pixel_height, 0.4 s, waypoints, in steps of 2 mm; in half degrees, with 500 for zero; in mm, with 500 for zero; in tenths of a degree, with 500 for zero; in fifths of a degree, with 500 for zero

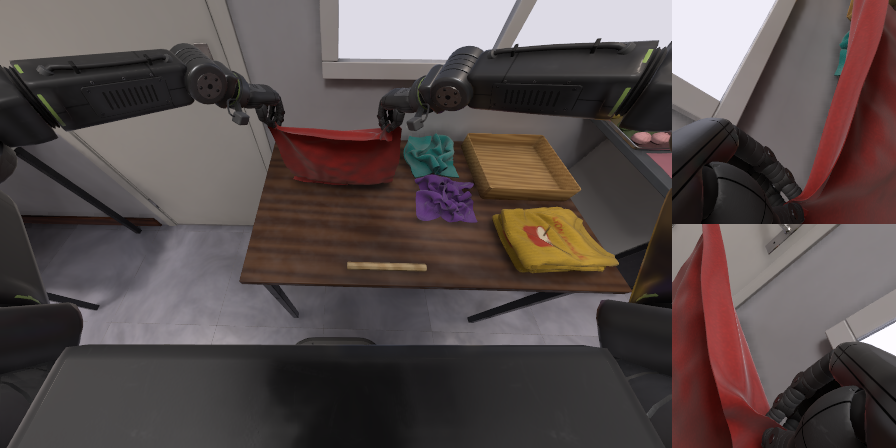R 127 345 497, 1 97 23, -68 -17 72, 0, tips 13 34 103, 18 47 105, 3 45 105, -10 41 102, -23 42 92. L -154 344 511, 1 97 23, -70 17 -69, 0, tips 12 -36 103, 18 -48 105, 3 -46 105, -10 -42 102, -23 -44 92. Base. Head 0 58. Camera 1368, 0 85 53, 100 0 0

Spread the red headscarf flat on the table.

R387092534513498499500t501511495i500493498m500497499r500500500l500500500 L273090535513499499500t502491496i500506498m500503499r500500500 B500500500 E500500
